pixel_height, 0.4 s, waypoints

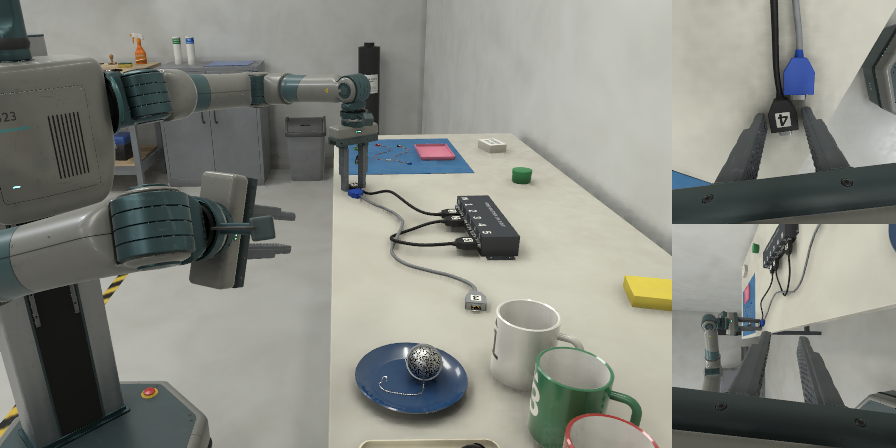R -80 298 710, 38 38 84, -15 93 -35, 34. L 40 470 1446, 0 100 0, -84 0 -54, 45. Camera 484, -1 37 93, 100 2 0

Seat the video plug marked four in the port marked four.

L352185012500500500460
